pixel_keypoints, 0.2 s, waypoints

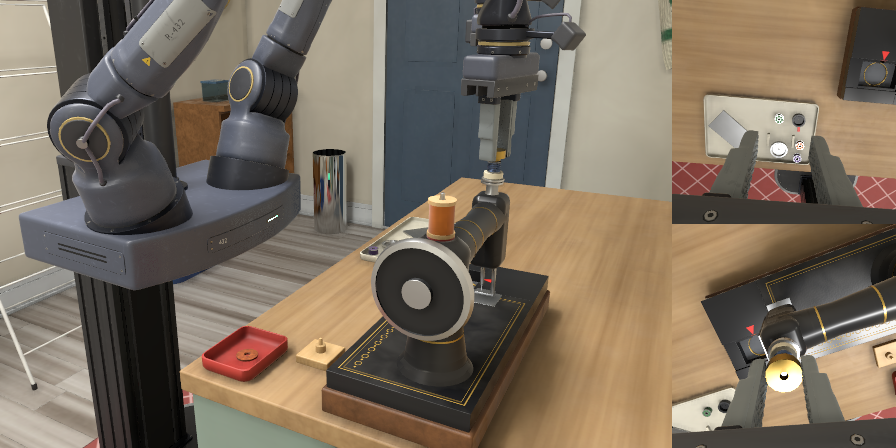R 210 -98 786, 1 95 32, -70 24 -68, 26. L 262 -227 1014, 1 95 32, -49 28 -82, 40. Base. Camera 434, -1 -95 -32

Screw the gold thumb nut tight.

R666246500670387487646388514 L658188500 B500500500
